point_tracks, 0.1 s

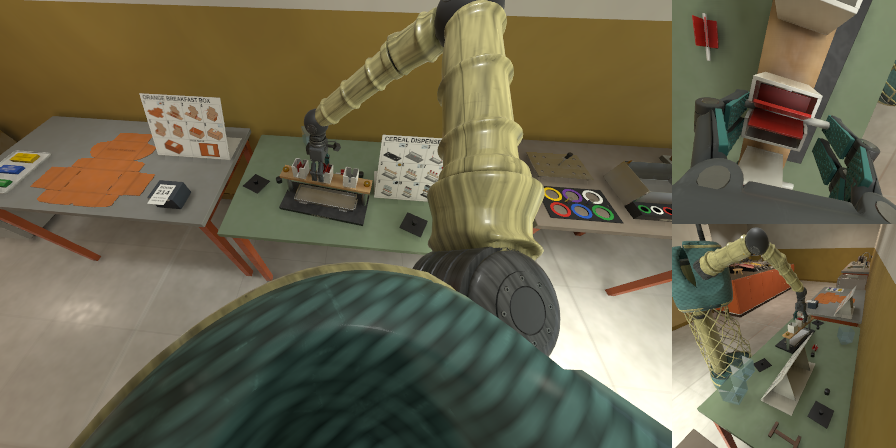R -66 -231 978, 1 54 84, -24 82 -52, 85. Base. Head -34 57. Camera 1639, 0 -54 -84
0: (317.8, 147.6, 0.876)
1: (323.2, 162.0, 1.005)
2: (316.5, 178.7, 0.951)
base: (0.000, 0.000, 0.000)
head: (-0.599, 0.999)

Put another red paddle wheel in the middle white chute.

0: (318.0, 148.8, 0.881)
1: (323.2, 163.3, 1.008)
2: (316.8, 179.3, 0.956)
head: (-0.597, 0.999)
